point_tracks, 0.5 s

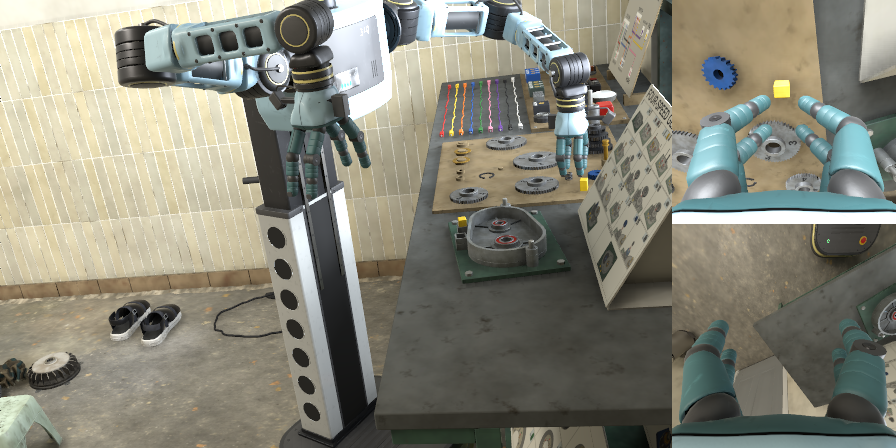R -10 -76 1158, 16 91 38, 61 -39 69, 112, tips 19 -66 131, 19 66 131, -19 66 131, -19 -66 131. L 534 -129 1724, 15 91 37, -42 40 -81, 28, tips 18 22 131, 19 -22 131, -19 -22 131, -19 22 131. Base. Camera 677, -16 -91 -37
0: (315.5, 94.9, 1.113)
1: (300.7, 187.9, 1.113)
2: (354.6, 158.0, 1.203)
3: (0.019, -0.066, 0.131)
4: (0.019, 0.066, 0.131)
5: (-0.019, 0.066, 0.131)
6: (-0.019, -0.066, 0.131)
10: (570.1, 114.2, 1.679)
11: (570.4, 169.5, 1.705)
12: (574.0, 162.2, 1.743)
13: (0.018, 0.022, 0.131)
14: (0.019, -0.022, 0.131)
15: (-0.019, -0.022, 0.131)
16: (-0.019, 0.022, 0.131)
base: (0.000, 0.000, 0.000)

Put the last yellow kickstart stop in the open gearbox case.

0: (315.3, 95.1, 1.112)
1: (300.4, 188.2, 1.112)
2: (354.4, 158.2, 1.203)
10: (571.0, 116.3, 1.682)
11: (571.5, 171.4, 1.708)
12: (575.3, 164.2, 1.746)
16: (-0.019, 0.021, 0.131)
